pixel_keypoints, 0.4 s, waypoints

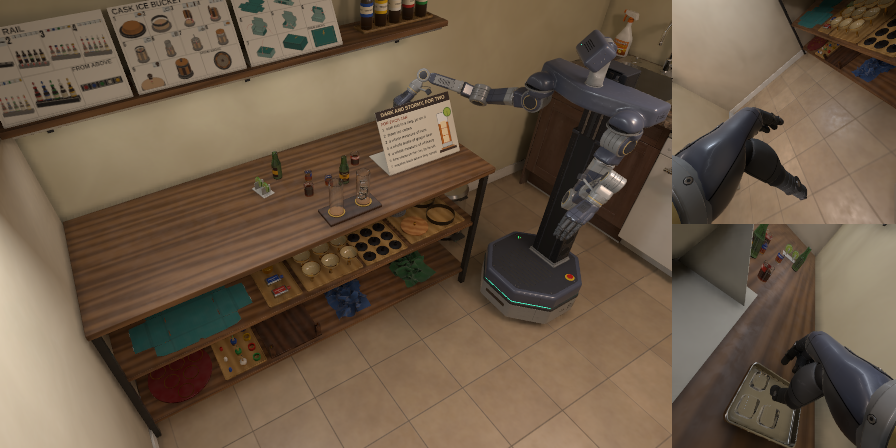R 340 -561 2456, -3 74 67, -91 25 -32, 23, tips 15 21 124, 15 73 125, 7 44 74, -10 40 66, -21 39 60. L 908 21 1830, 1 72 69, 89 -32 32, 96, tips 15 12 123, 21 -106 124, 4 -106 125, -13 -107 122, -28 -104 102. Base. Camera 1328, -3 -74 -67

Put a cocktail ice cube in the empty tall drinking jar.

R566311503568342502561344502t500500501i500500501m500500500r500500499l500500500 L740472500740499500718514500 B500500500
